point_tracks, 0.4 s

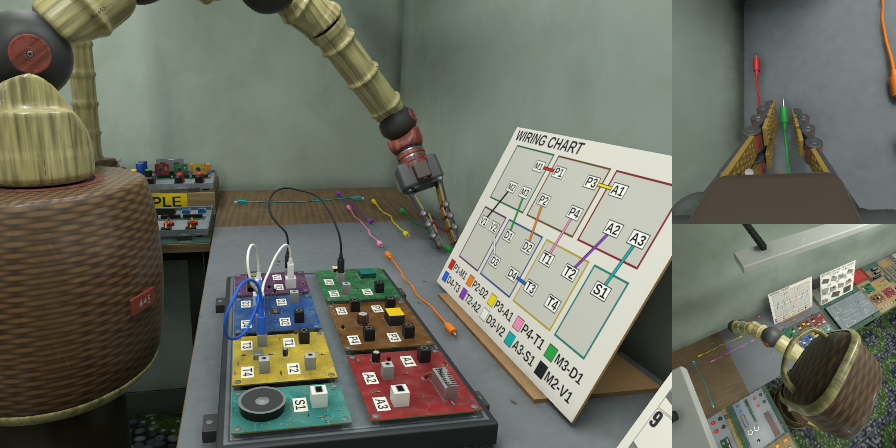R 233 27 1176, 34 92 -22, -94 33 -6, 21. Base. Camera 1160, 1 -97 -26
0: (422.9, 185.3, 1.202)
1: (452.7, 232.6, 1.177)
2: (434.7, 239.0, 1.174)
base: (0.000, 0.000, 0.000)

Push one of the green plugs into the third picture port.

0: (424.6, 188.4, 1.197)
1: (454.6, 236.0, 1.172)
2: (436.6, 242.5, 1.170)
